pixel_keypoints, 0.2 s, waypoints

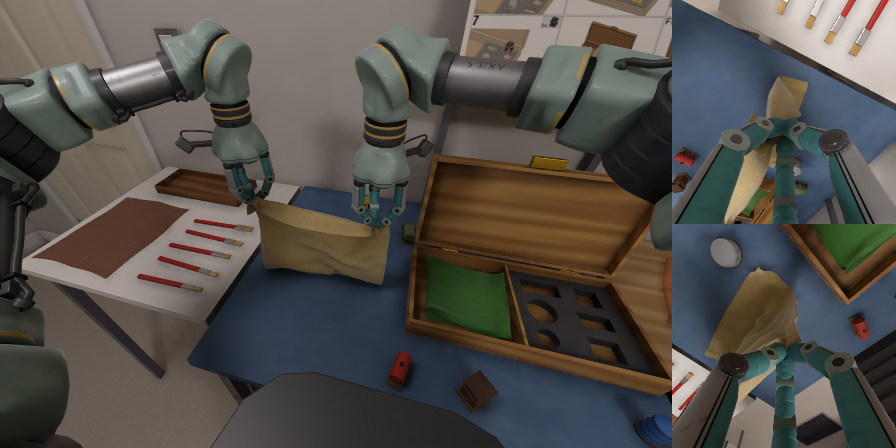R 70 -11 492, 0 75 66, -1 66 -75, 0, tips 0 -6 147, 7 7 147, -4 4 146. L -169 -56 541, 0 76 65, -64 -50 58, 0, tips 0 6 148, 6 -3 148, -10 -4 147. Base. Head 15 40. Camera 525, 0 -76 -65

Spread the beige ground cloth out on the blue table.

R531516471525576490526599468t500518489i481486486m519487485 L385476467399536490407553473t500481489i476513483m523513484 B500500500
